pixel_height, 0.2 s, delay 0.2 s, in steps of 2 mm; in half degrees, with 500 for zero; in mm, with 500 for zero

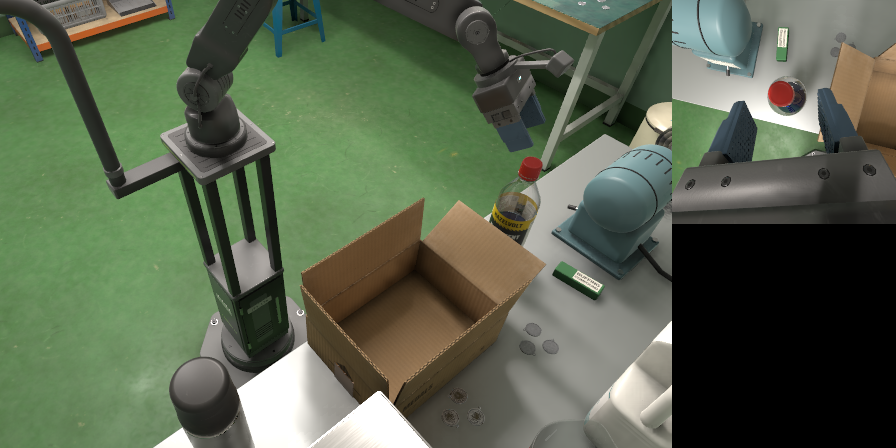R 310 514 678, 54 78 -32, -50 0 -86, 61. Camera 1621, 0 74 68, 100 0 0

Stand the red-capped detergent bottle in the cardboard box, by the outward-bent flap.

R526137546
